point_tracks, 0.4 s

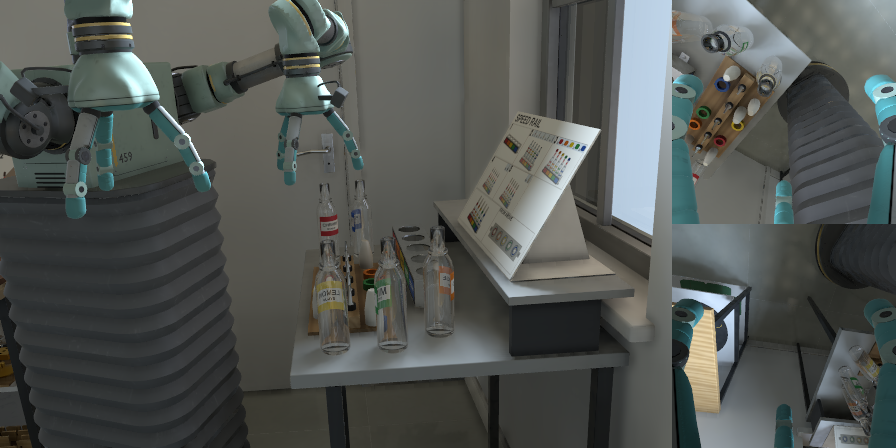R -238 -42 651, 7 96 27, 34 -28 90, 142, tips 0 -82 147, 71 41 147, -71 41 147. L -44 -96 954, 7 96 27, -34 28 -90, 142, tips 0 82 147, 71 -41 147, -71 -41 147. Base. Camera 516, -7 -96 -27
0: (110.1, 79.7, 0.619)
1: (75.5, 204.2, 0.578)
2: (170.9, 173.0, 0.724)
3: (0.000, -0.082, 0.147)
4: (0.071, 0.041, 0.147)
5: (-0.071, 0.041, 0.147)
10: (303.1, 93.4, 0.922)
11: (289.2, 175.8, 0.881)
12: (326.1, 157.9, 1.027)
13: (0.000, 0.082, 0.147)
14: (0.071, -0.041, 0.147)
15: (-0.071, -0.041, 0.147)
base: (0.000, 0.000, 0.000)

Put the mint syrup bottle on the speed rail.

0: (110.0, 79.9, 0.619)
1: (75.3, 204.3, 0.578)
2: (170.8, 173.2, 0.724)
10: (316.2, 92.9, 0.926)
11: (305.4, 173.6, 0.894)
12: (336.0, 158.0, 1.022)
13: (0.000, 0.069, 0.147)
14: (0.060, -0.035, 0.147)
15: (-0.060, -0.035, 0.147)
